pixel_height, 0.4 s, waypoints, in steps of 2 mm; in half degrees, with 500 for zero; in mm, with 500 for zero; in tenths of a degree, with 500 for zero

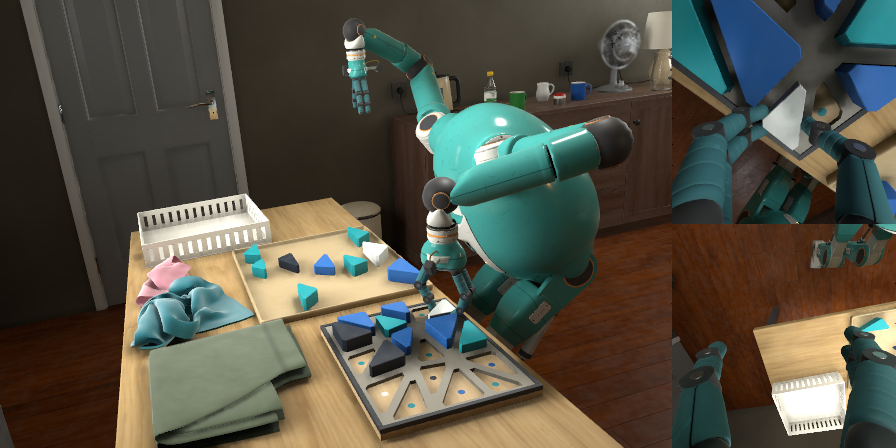R 54 268 1913, 0 100 0, 16 0 -99, 126, tips 0 -75 146, 12 74 147, -12 74 147. L 170 563 1060, 0 100 0, -84 0 54, 34, tips 0 26 145, 12 -25 146, -12 -25 146. Base. Camera 1361, -3 33 94, 100 9 0

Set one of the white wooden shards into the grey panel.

R359105547i500500500m500500500 L443302404500500500506t500503500i500497500m500497500 B500500500
